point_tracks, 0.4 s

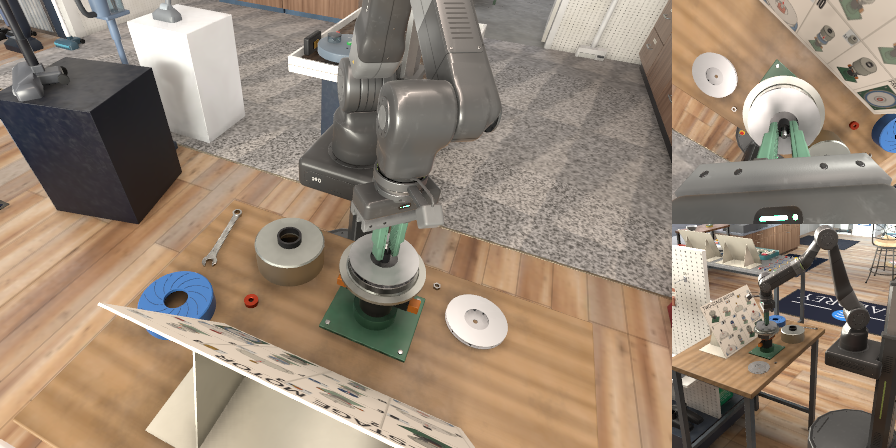R 77 38 595, -4 72 69, -93 21 -28, 15. Base. Camera 614, 4 -72 -69
0: (396.9, 186.3, 0.513)
1: (395.2, 245.1, 0.600)
2: (374.5, 250.4, 0.590)
base: (0.000, 0.000, 0.000)

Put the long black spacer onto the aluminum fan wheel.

0: (396.7, 188.6, 0.515)
1: (399.2, 245.7, 0.605)
2: (370.0, 253.3, 0.591)
